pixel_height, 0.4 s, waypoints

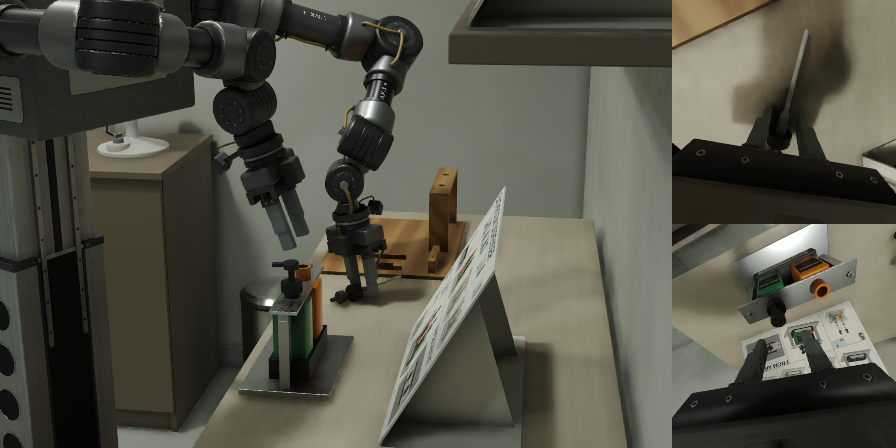R -69 497 1586, 33 95 -4, 30 -7 95, 48. L 44 714 1941, 16 98 -6, 68 -15 -72, 34. Camera 733, 0 29 96, 100 1 0

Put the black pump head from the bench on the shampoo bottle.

R293234236 L363287019500500500466
